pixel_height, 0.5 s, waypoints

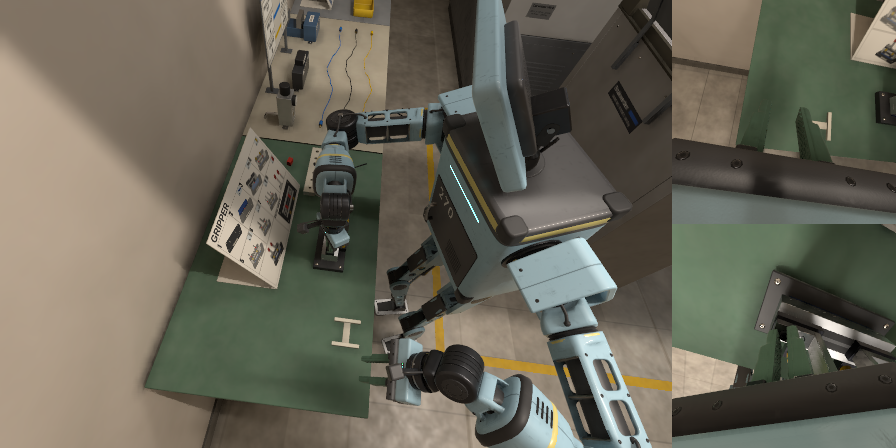R 39 872 465, 0 100 0, -47 0 88, 9. L 113 748 100, -66 74 12, 17 0 98, 30. Base. Camera 984, 5 85 53, 100 -6 0

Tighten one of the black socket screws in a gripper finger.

R329245111500624500491 L366368236500500500500 B500500500
